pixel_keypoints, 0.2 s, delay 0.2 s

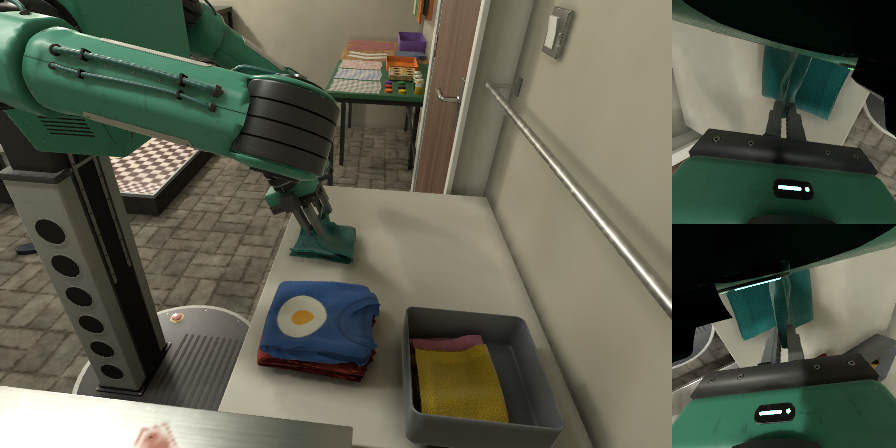R -49 12 887, 41 80 44, 90 -28 -34, 10. L -27 -36 963, 42 84 36, -90 31 31, 8. Base. Camera 571, 3 -83 -55

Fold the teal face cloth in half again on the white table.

R441452519465519513474514515 L456423516478488512485484514 B500500500
